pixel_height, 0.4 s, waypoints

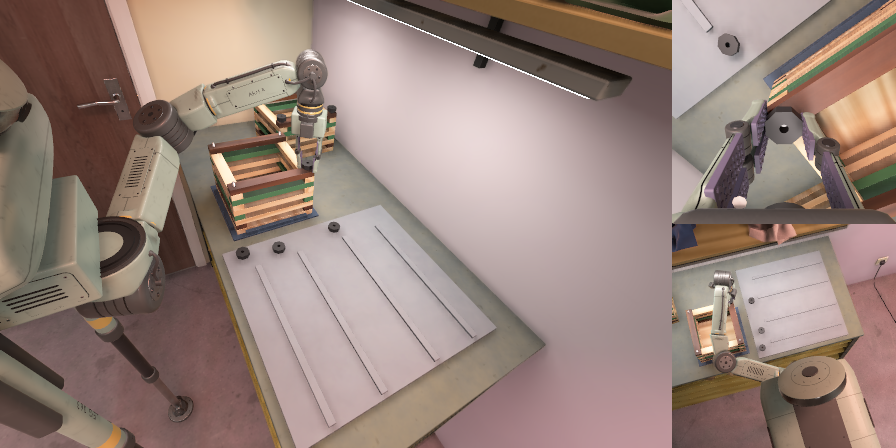R -32 483 746, 0 100 0, -100 0 9, 32. Base. Camera 674, 7 69 72, 100 -10 0

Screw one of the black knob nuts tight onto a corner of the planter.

R307161191500588500490 B500500500
